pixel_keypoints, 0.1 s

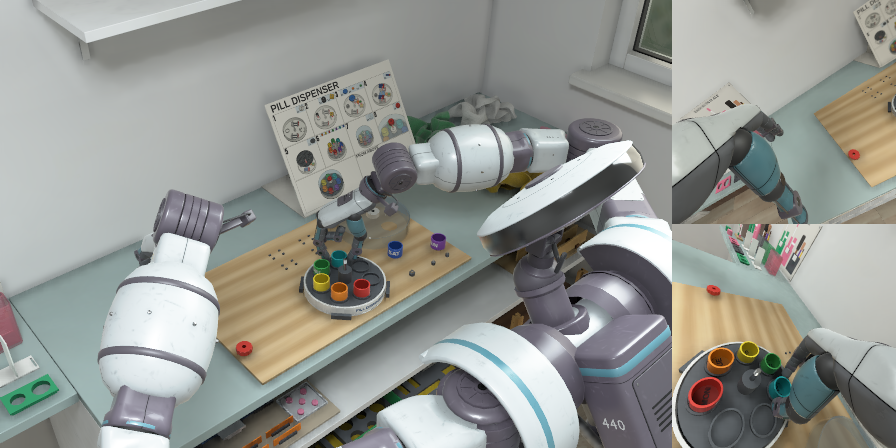R 6 66 1732, 0 80 60, -100 -6 8, 24, tips 21 28 153, 22 88 155, 9 55 89. L -267 117 1289, 0 80 59, 65 45 -61, 119, tips 22 14 152, 30 -130 154, 6 -130 154. Base. Camera 1147, 0 -80 -59

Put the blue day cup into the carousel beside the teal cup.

R502476499512541499491539499t500500500i500500500m500500502 B500500500
